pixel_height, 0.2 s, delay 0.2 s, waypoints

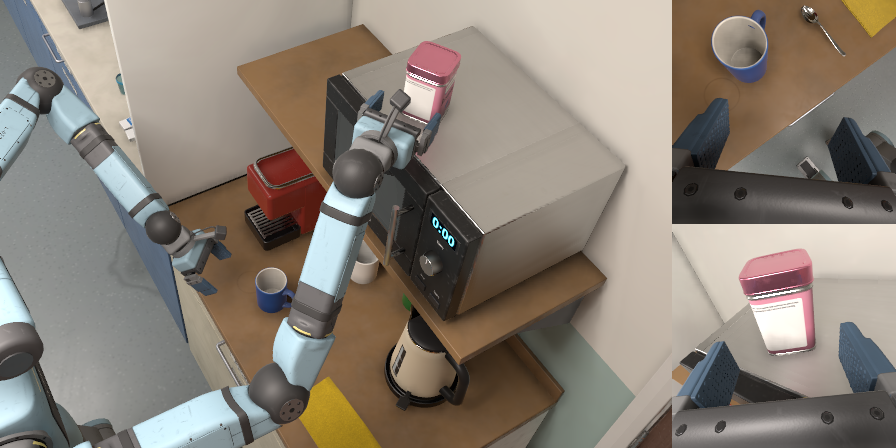R 159 874 928, 48 9 87, 88 0 -48, 94. L -209 1469 1006, 62 77 -14, -22 1 -97, 94. Camera 1658, 4 78 62, 100 -5 0

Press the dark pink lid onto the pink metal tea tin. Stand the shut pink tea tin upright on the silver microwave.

R399120788500500500500 L214271188500500500500
